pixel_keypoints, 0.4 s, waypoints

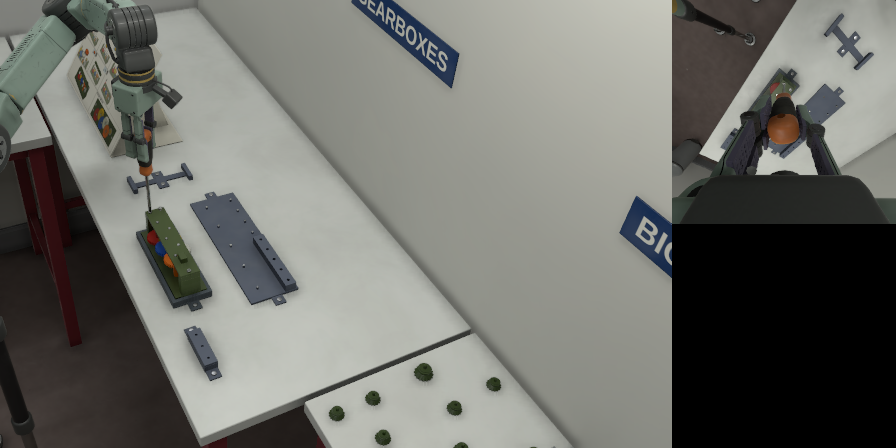R -368 -151 1454, -9 75 66, 38 -59 72, 31. Base. Camera 1921, 9 -75 -66

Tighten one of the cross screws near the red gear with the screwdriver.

R303297498305383505310374491 B500500500
